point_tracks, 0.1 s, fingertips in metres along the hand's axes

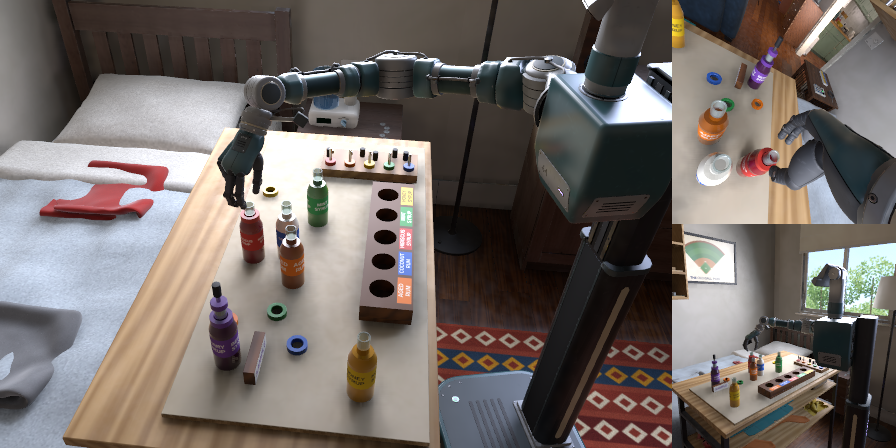R -191 -61 1248, -2 78 63, -48 54 -69, 43, tips 15 17 124, 24 75 125, 6 75 125, -10 43 56, -22 42 51. Base. Camera 934, 2 -78 -63
0: (242.3, 147.0, 1.173)
1: (255.1, 187.6, 1.270)
2: (238.0, 202.4, 1.227)
3 thumb: (0.015, 0.017, 0.124)
4 index: (0.024, 0.075, 0.125)
5 middle: (0.006, 0.075, 0.125)
6 ring: (-0.010, 0.043, 0.056)
7 little: (-0.022, 0.042, 0.051)
base: (0.000, 0.000, 0.000)

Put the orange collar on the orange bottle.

0: (239.3, 148.1, 1.152)
1: (253.2, 189.2, 1.249)
2: (234.5, 204.4, 1.206)
4 index: (0.024, 0.076, 0.125)
5 middle: (0.006, 0.077, 0.125)
6 ring: (-0.010, 0.041, 0.062)
7 little: (-0.021, 0.040, 0.056)
